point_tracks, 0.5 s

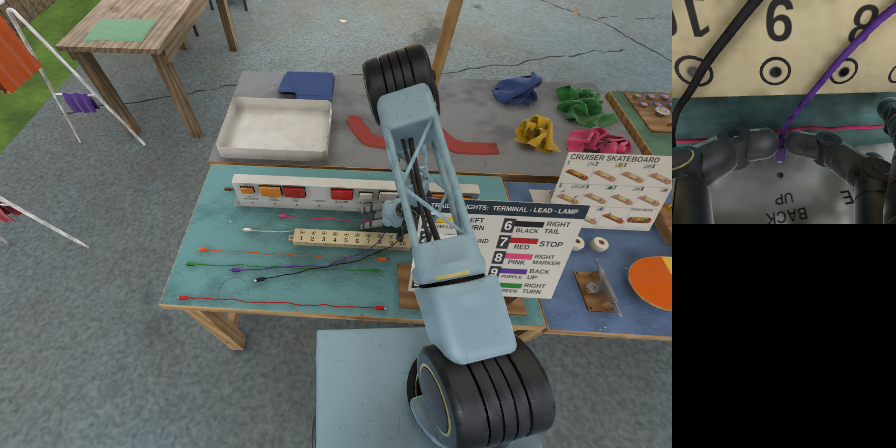R 199 -9 1246, -17 22 96, -98 -11 -14, 4, tips 0 -17 158, 30 94 176, 0 11 160, -30 95 176. Base. Head -2 57. Camera 1908, 0 -55 -84
0: (396.6, 213.2, 1.131)
1: (388.7, 221.1, 1.248)
2: (382.8, 220.4, 1.245)
3: (0.000, -0.017, 0.158)
4: (0.030, 0.094, 0.176)
5: (0.000, 0.011, 0.160)
6: (-0.030, 0.095, 0.176)
base: (0.000, 0.000, 0.000)
head: (-0.027, 0.988)

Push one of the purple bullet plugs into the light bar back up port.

0: (396.0, 213.5, 1.130)
1: (387.7, 221.0, 1.247)
2: (382.8, 220.4, 1.245)
3: (0.000, -0.012, 0.156)
5: (0.000, 0.003, 0.156)
6: (-0.030, 0.094, 0.176)
head: (-0.029, 0.987)
